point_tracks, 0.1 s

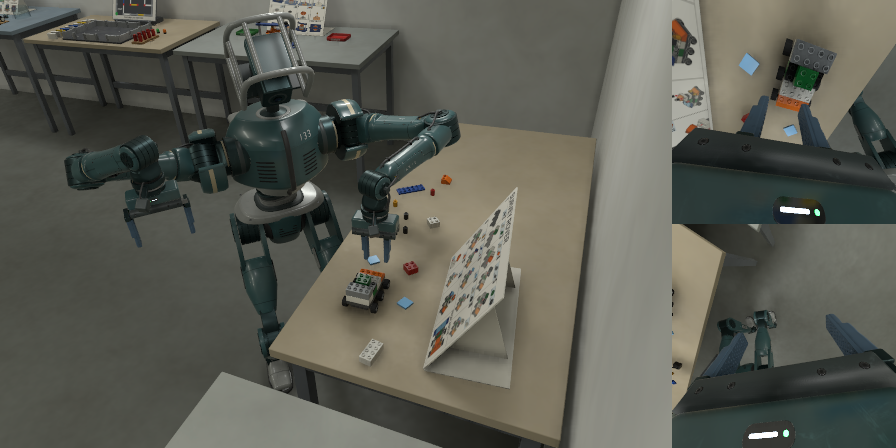R -392 23 1218, 7 81 58, -93 26 -25, 110. L 105 81 1370, 7 83 55, -94 -13 31, 42. Base. Camera 996, -7 -81 -58
0: (150.1, 188.5, 1.149)
1: (192.8, 225.7, 1.234)
2: (135.4, 240.6, 1.202)
10: (374.3, 215.5, 1.304)
11: (364.0, 252.8, 1.379)
12: (387.4, 256.3, 1.360)
base: (0.000, 0.000, 0.000)

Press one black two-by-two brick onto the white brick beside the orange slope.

0: (150.4, 188.4, 1.149)
1: (193.0, 225.6, 1.234)
2: (135.6, 240.4, 1.202)
10: (393.4, 207.5, 1.328)
11: (381.1, 246.0, 1.399)
12: (406.0, 248.3, 1.383)
